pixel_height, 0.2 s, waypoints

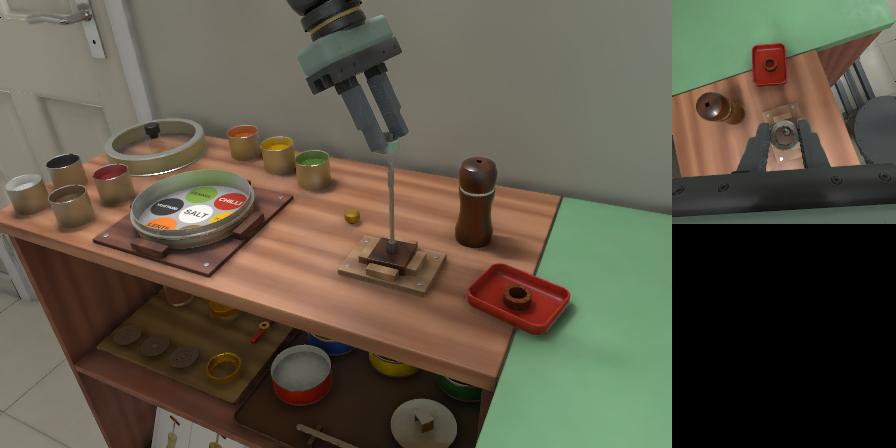R 38 271 595, 37 87 -33, -66 0 -75, 30. Camera 462, -4 55 84, 100 7 0

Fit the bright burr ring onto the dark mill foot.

R390135189500500500470
